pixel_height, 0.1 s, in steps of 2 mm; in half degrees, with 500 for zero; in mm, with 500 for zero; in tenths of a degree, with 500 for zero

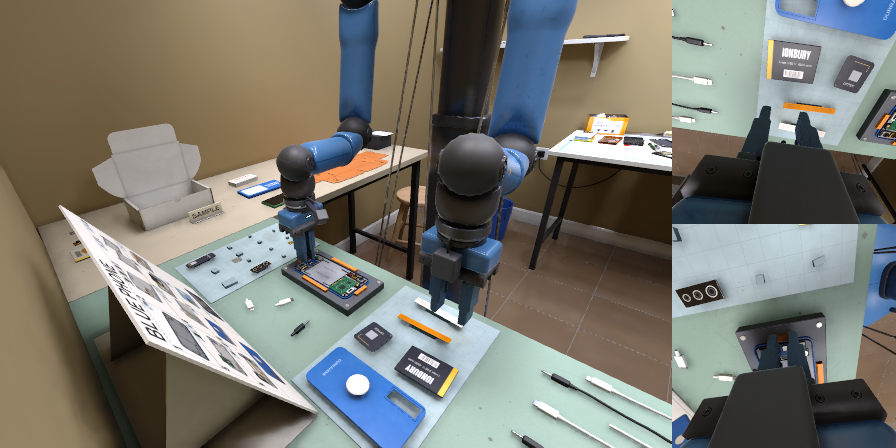R -95 415 661, 0 100 0, 71 0 71, 13. L 156 350 385, 0 100 0, -71 0 70, 34. Base. Camera 1252, -3 46 89, 100 6 0

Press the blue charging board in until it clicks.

R306253420 L450306451 B500500500
